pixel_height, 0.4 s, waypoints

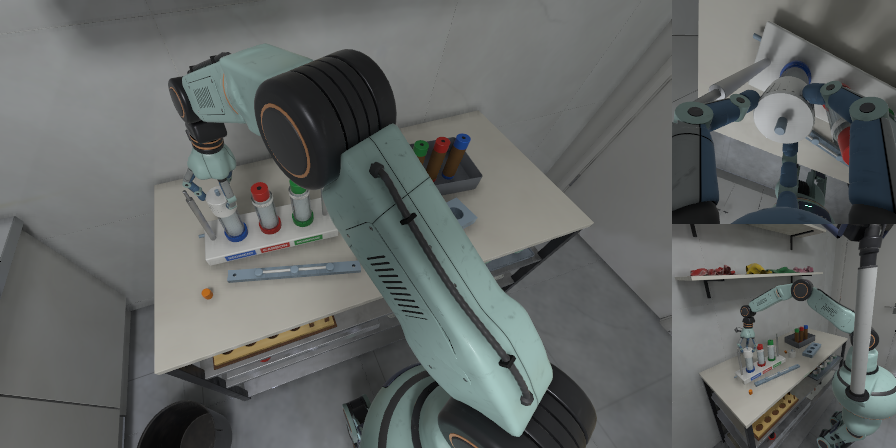R -279 546 464, -17 98 -4, 97 17 16, 54, tips 0 -35 146, 33 9 145, -27 25 145. Base. Head -19 55. Camera 747, 0 82 57, 100 0 0

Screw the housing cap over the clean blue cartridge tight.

R218195199491546499484t500516495i474506494m510472494 B500500500
